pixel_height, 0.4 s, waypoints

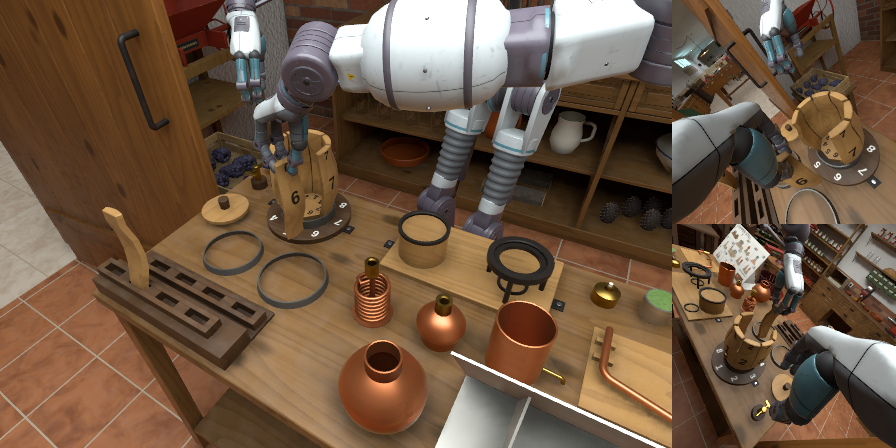R -210 386 978, 0 100 0, -4 0 -100, 60, tips 21 18 153, 29 98 154, 6 98 155. L -123 424 702, -4 100 -1, 74 3 -67, 9, tips 21 -42 153, 30 -71 154, 6 -72 155. Base. Camera 654, -4 64 77, 100 6 0

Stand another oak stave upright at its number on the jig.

R257089268t500500500i500499500m500499500 L300148229501560496491t501484495i499509497m500505498 B500500500
